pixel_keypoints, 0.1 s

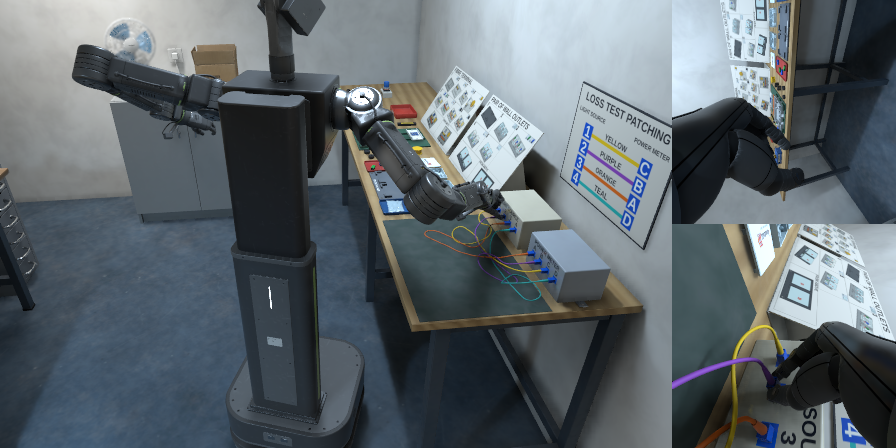R 506 -29 1549, 68 60 41, 7 -62 78, 1, tips 11 28 106, 16 45 106, 6 37 54, -8 36 48, -18 35 44. L -446 -315 1723, 0 22 98, -100 2 0, 13, tips 12 -22 104, 13 -58 106, 5 -37 62, -8 -34 56, -18 -33 50. Base. Camera 836, -1 -86 -52

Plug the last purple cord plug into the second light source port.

R641449500662487502661484497t505539479i505465478m500500500r500500500l500500500 L362341500366364500378363500t500500500i500500500m500500500r500500500l500500500 B500500500
